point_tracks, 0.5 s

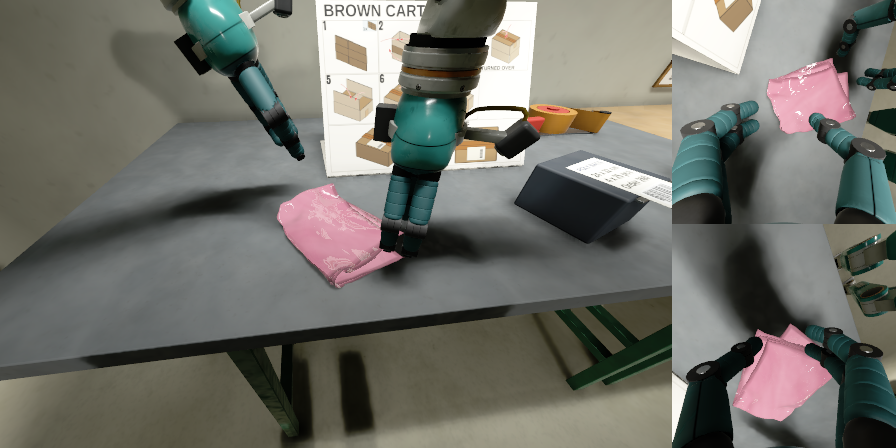R 82 2 288, 1 76 65, -34 61 -71, 47, tips 0 -33 146, 12 31 146, -12 31 147. L -63 -112 310, 42 63 65, 35 55 -76, 55, tips 0 37 146, 12 -36 146, -12 -36 146. Base. Head -7 40. Camera 235, 0 -76 -65
0: (426.0, 122.6, 0.210)
1: (405.9, 208.8, 0.312)
2: (398.3, 243.0, 0.264)
3: (0.000, -0.033, 0.146)
4: (0.012, 0.031, 0.146)
5: (-0.012, 0.031, 0.147)
10: (219.7, 31.3, 0.232)
11: (293.5, 146.3, 0.281)
12: (282.0, 130.3, 0.338)
13: (0.000, 0.037, 0.146)
14: (0.012, -0.036, 0.146)
15: (-0.012, -0.036, 0.146)
base: (0.000, 0.000, 0.000)
head: (-0.124, 0.705)

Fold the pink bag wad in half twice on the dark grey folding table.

0: (416.7, 136.3, 0.219)
1: (401.6, 215.4, 0.321)
2: (395.6, 250.8, 0.273)
5: (-0.012, 0.032, 0.147)
10: (219.9, 31.5, 0.232)
11: (293.6, 146.4, 0.281)
12: (282.0, 130.3, 0.339)
head: (-0.122, 0.703)
